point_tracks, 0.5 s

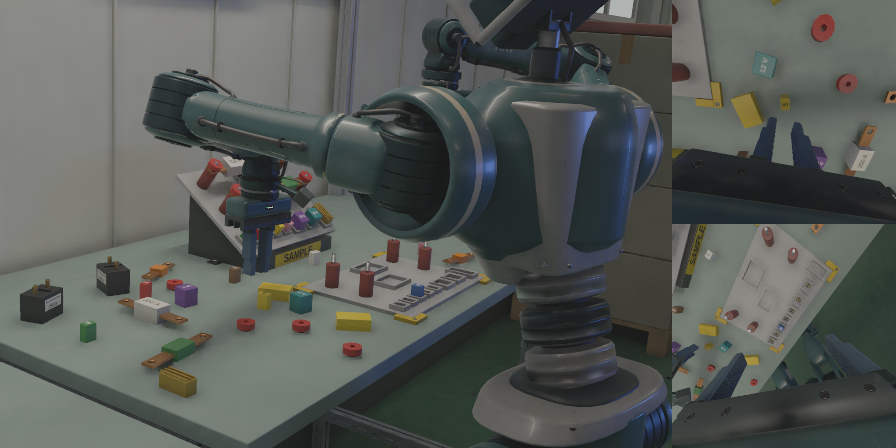R 172 -118 1446, -7 97 24, 97 1 23, 110. L -135 71 1388, -7 97 23, -65 13 -75, 22. Base. Camera 480, 7 -97 -24
0: (438.7, 87.8, 1.417)
1: (397.0, 155.2, 1.431)
2: (466.5, 157.3, 1.462)
10: (258.8, 195.9, 1.360)
11: (246.4, 267.3, 1.372)
12: (264.2, 263.1, 1.403)
base: (0.000, 0.000, 0.000)

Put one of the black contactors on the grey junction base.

0: (439.0, 87.7, 1.417)
1: (397.2, 155.1, 1.431)
2: (466.8, 157.2, 1.461)
10: (258.8, 195.8, 1.360)
11: (246.6, 267.2, 1.372)
12: (264.3, 263.0, 1.403)
base: (0.033, 0.023, -0.022)
